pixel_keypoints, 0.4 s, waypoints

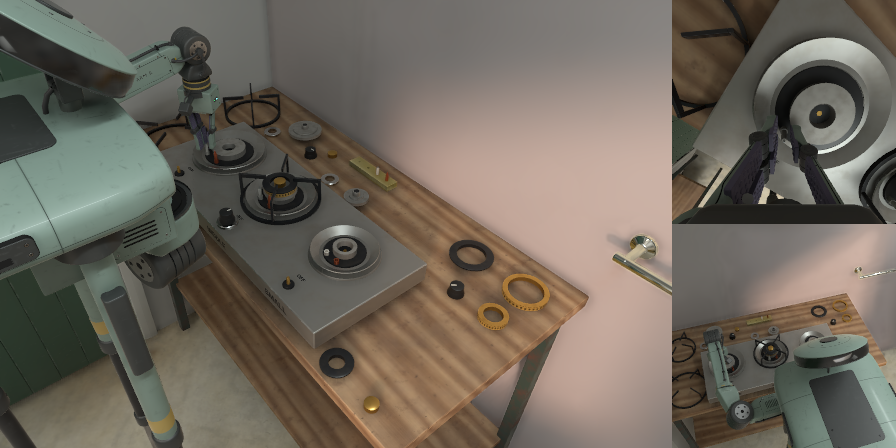R -326 -210 1369, -1 76 65, 97 17 -18, 16. Base. Camera 840, 1 -76 -65

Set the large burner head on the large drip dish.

R371282490371347491385350491 B500500500
